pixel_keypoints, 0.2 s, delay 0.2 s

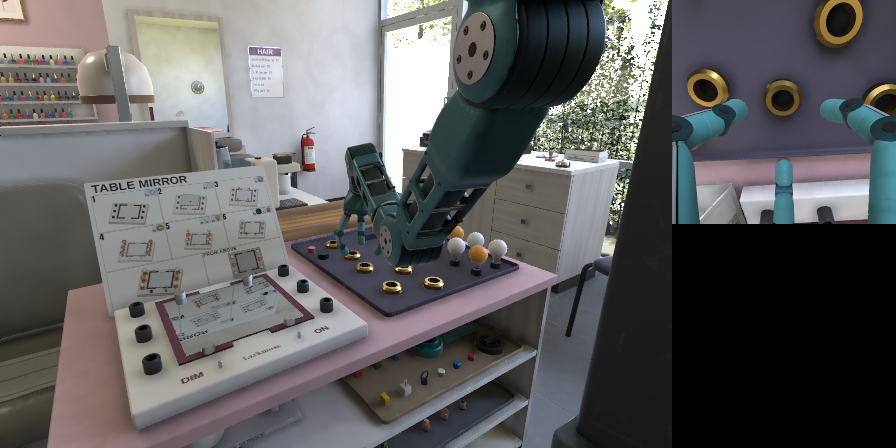R 65 57 979, 2 95 30, -4 30 -95, 75, tips 0 -46 152, 40 23 152, -40 23 153. Base. Camera 427, -2 -95 -30

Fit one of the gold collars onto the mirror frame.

R527464504527521507528543500t500500500i501500500m500501500 B500500500
